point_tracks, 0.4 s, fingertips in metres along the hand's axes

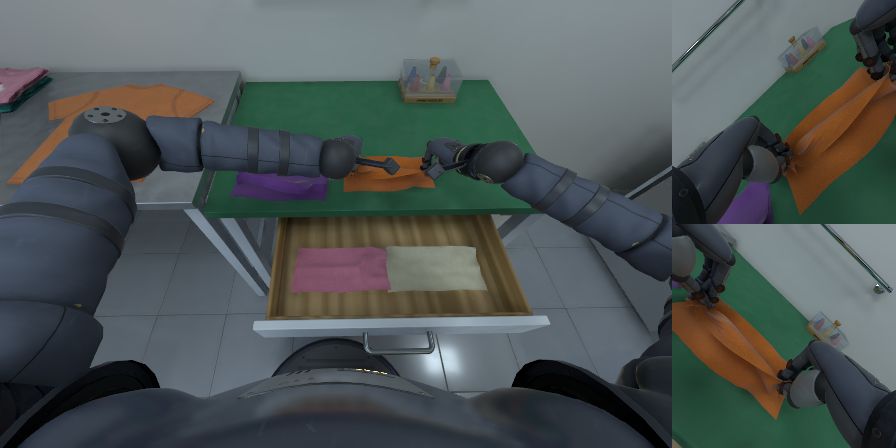R 234 -138 653, -5 32 94, -23 -92 31, 0, tips 12 44 123, 21 48 125, 6 50 126, -13 47 122, -27 49 109. L 43 -147 660, 5 32 95, -20 93 -31, 0, tips 19 -50 119, 22 -56 127, 5 -38 121, -12 -47 122, -28 -83 110. Base. Head 0 57. Camera 1264, 0 -54 -84
0: (446.9, 140.9, 0.539)
1: (426.3, 173.4, 0.649)
2: (423.7, 166.8, 0.656)
3 thumb: (0.012, 0.044, 0.123)
4 index: (0.021, 0.048, 0.125)
5 middle: (0.006, 0.050, 0.126)
6 ring: (-0.013, 0.047, 0.122)
7 little: (-0.027, 0.049, 0.109)
10: (352.0, 137.9, 0.547)
11: (350.6, 170.5, 0.657)
12: (351.9, 163.9, 0.663)
13 thumb: (0.019, -0.050, 0.119)
14 index: (0.022, -0.056, 0.127)
15 middle: (0.005, -0.038, 0.121)
16 ring: (-0.012, -0.047, 0.122)
17 little: (-0.028, -0.083, 0.110)
base: (0.000, 0.000, 0.000)
head: (-0.001, 1.002)

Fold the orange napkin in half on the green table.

0: (447.6, 133.4, 0.537)
1: (426.9, 167.7, 0.646)
2: (424.3, 161.2, 0.653)
3 thumb: (0.021, 0.079, 0.101)
4 index: (0.018, 0.026, 0.113)
5 middle: (0.005, 0.037, 0.118)
7 little: (-0.028, 0.049, 0.109)
10: (352.2, 133.2, 0.545)
11: (350.7, 167.1, 0.655)
12: (352.0, 160.6, 0.661)
13 thumb: (0.021, -0.074, 0.104)
14 index: (0.019, -0.025, 0.112)
15 middle: (0.005, -0.036, 0.118)
